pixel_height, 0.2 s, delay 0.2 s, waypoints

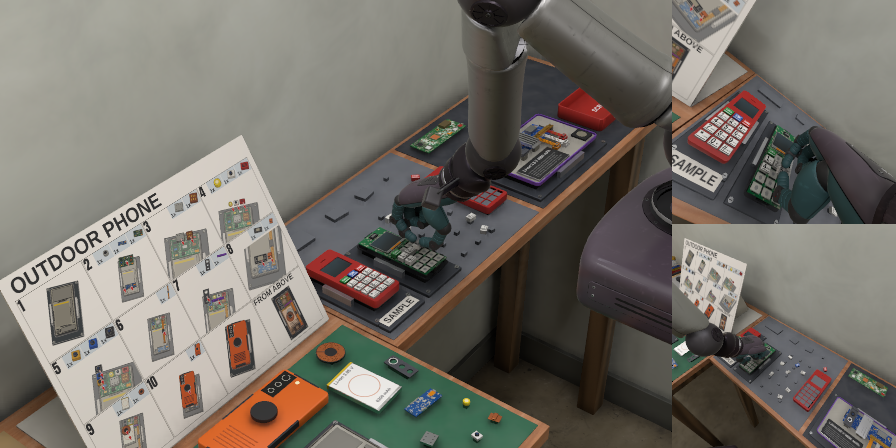R 103 1024 1376, 0 100 0, -75 0 66, 0, tips 17 35 106, 18 56 108, 7 45 64, -10 41 58, -22 41 52. Base. Camera 1071, -1 58 81, 100 2 0

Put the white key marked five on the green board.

R416252034500499501499t500504498i501496498m500500500r500500500l500500500 B499499500
